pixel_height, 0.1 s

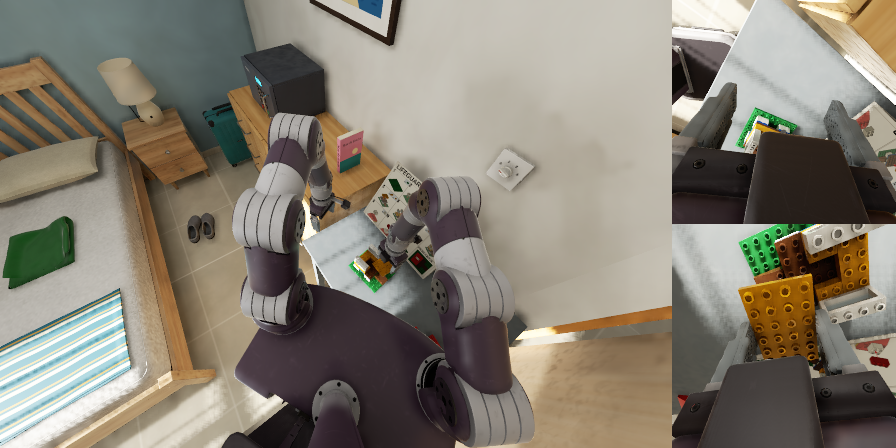R 199 810 332, 1 100 -1, -52 2 85, 63. L -48 733 485, 0 100 1, 51 -1 86, 94. Base. Camera 936, 0 85 53, 100 0 0

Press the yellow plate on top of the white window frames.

R375254133501487501490 L323218203 B500500500
